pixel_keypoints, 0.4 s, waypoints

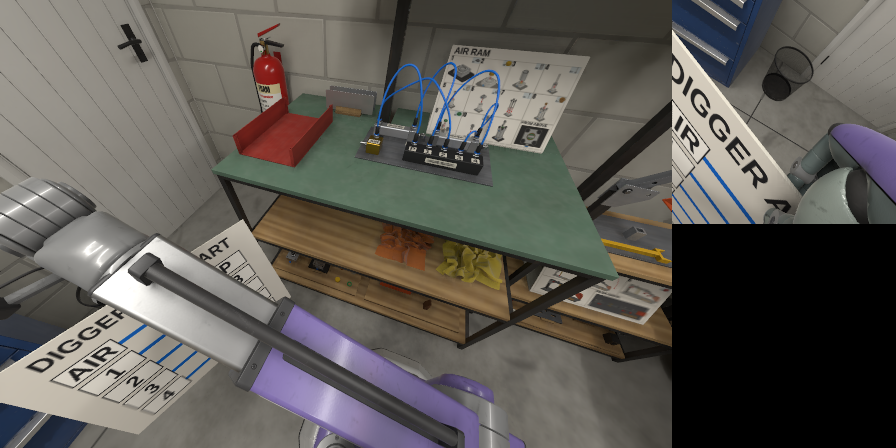R -348 136 411, 29 74 61, -82 -14 56, 0, tips 16 39 121, 21 53 120, 4 49 123, -12 46 118, -27 49 106. Base. Head 20 50. Camera 1290, 0 -64 -77

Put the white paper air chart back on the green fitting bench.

R173475242269571290266566296t500531481i499483492m501487492r500498499l500500500 B500500500
